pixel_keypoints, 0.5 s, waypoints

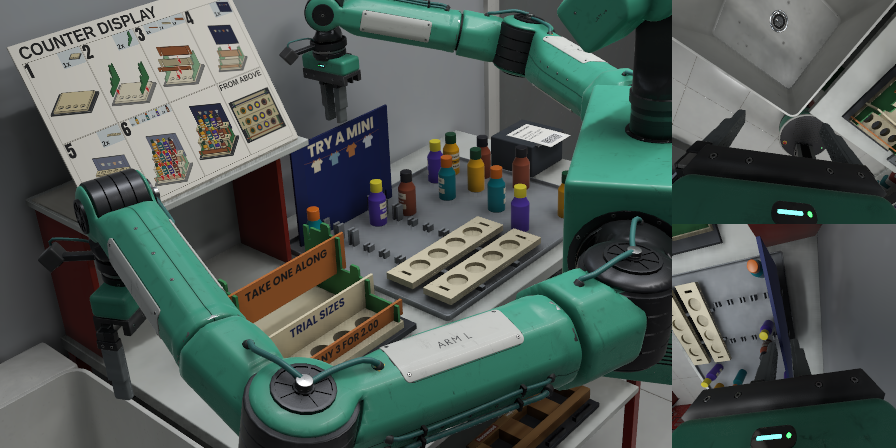R 0 -213 1918, 10 89 45, -71 -25 66, 20. L -228 164 1193, 8 88 46, 32 -46 83, 110. Base. Camera 939, -8 -88 -46

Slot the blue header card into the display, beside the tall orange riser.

R496288513509378512495372512 L295573500 B500500500
